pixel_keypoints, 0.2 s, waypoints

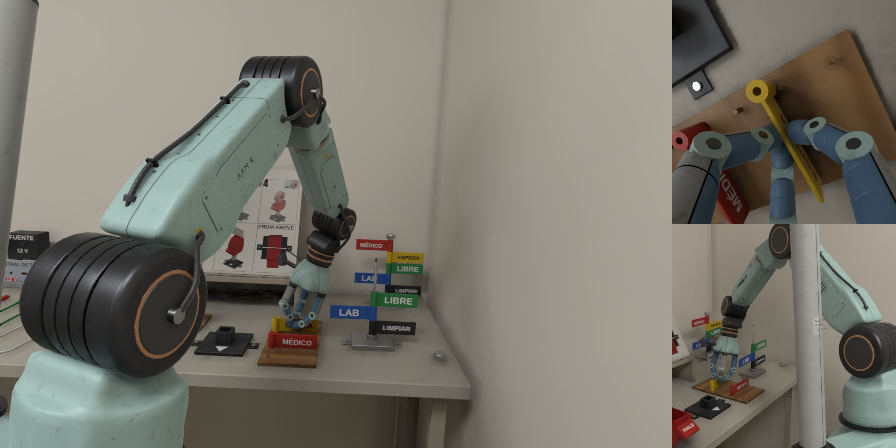R -94 222 950, -36 92 15, 81 23 54, 0, tips 0 -7 145, 9 5 146, -5 1 145. Base. Camera 407, 4 -99 -16

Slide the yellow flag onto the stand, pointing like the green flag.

R476563497450634492466636503t500519488i473485478m525487479 B500500500
